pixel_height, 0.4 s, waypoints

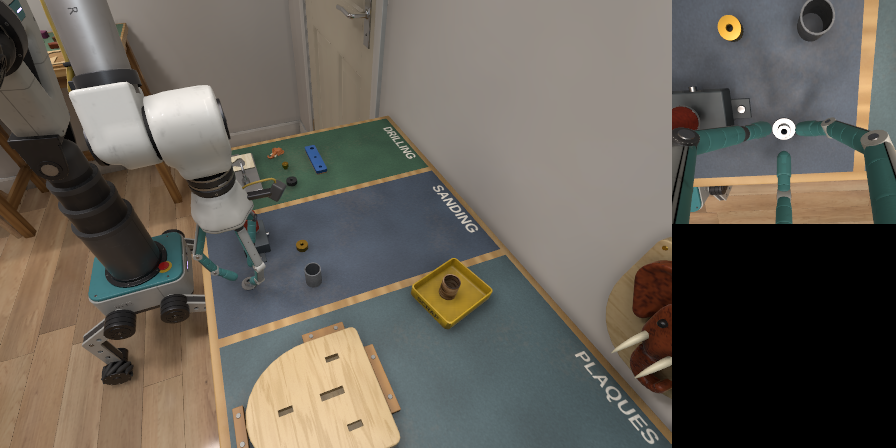R -169 496 349, 0 100 0, -24 0 -97, 29, tips 0 -21 199, 18 10 200, -18 11 200. Base. Camera 534, -1 73 68, 100 2 0

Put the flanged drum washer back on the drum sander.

R248278015500500500492t500504500i496498499m505497499 B500500500
